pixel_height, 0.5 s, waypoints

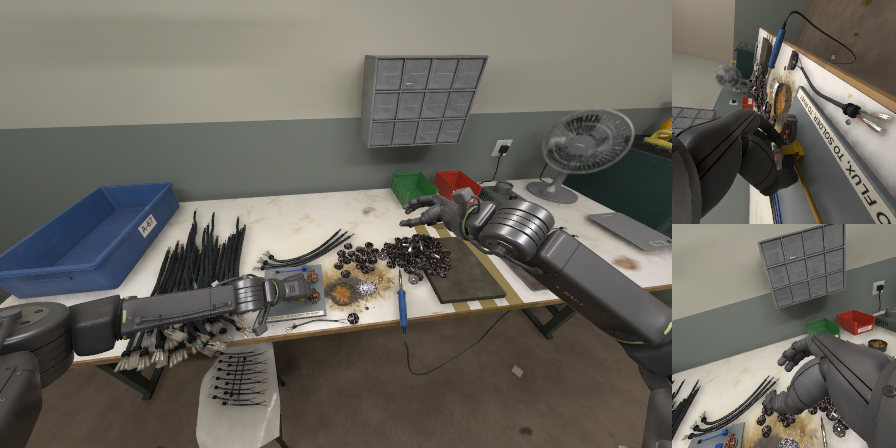R 157 291 402, -76 56 34, 38 -5 92, 39, tips 13 14 104, 20 65 105, 5 66 105, -8 34 56, -17 33 50. L -102 564 392, -4 83 55, -97 9 -21, 4, tips 14 -26 91, 15 -48 92, 6 -37 53, -9 -36 47, -19 -36 43. Base. Head -8 38. Camera 588, 0 62 79, 100 0 0

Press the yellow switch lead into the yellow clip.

R406215297500500500501t500500500i500500500m500501500r500500500l500500500 L300295009500500500496t501488494i502511494m500500500r500500500l500500500 B500500500 E500500
